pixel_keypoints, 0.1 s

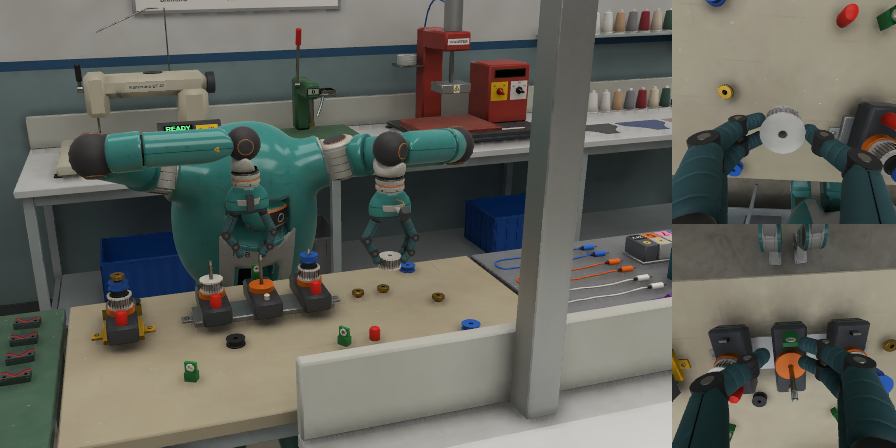R -185 56 1581, 3 94 33, 96 -12 27, 31, tips 0 -24 145, 12 23 146, -12 23 146. L 115 69 1563, 2 95 32, -96 11 -27, 39, tips 0 28 145, 12 -28 146, -12 -28 146. Base. Camera 688, -1 -95 -33

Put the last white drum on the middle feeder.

R395448494384530493414525496t500492501i500507501m500507501 L527456493518538494538535492t500484495i500513497m500512497 B500500500
